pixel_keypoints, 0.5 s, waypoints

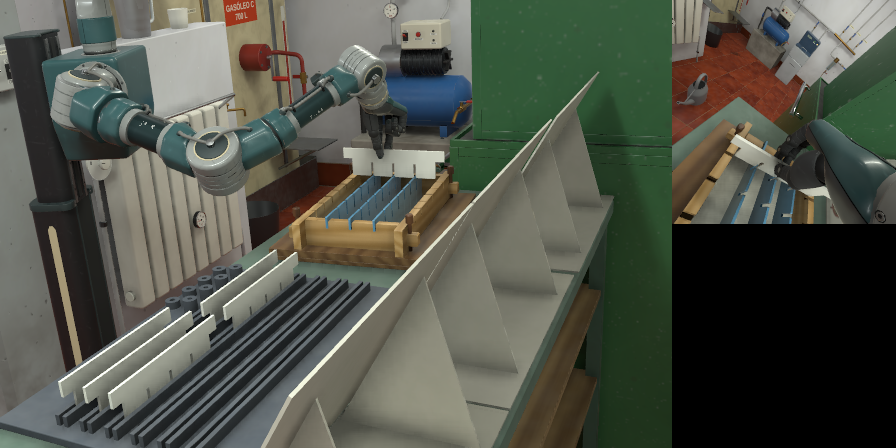R 94 -153 1641, 9 92 39, 40 -39 83, 0, tips 14 40 124, 24 54 125, 6 55 125, -10 42 56, -22 42 51. Base. Camera 551, -7 -94 -34

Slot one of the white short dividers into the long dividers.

R540315503542401502545396502t501515494i498491497m500493497r499500500l500500500 B500500500
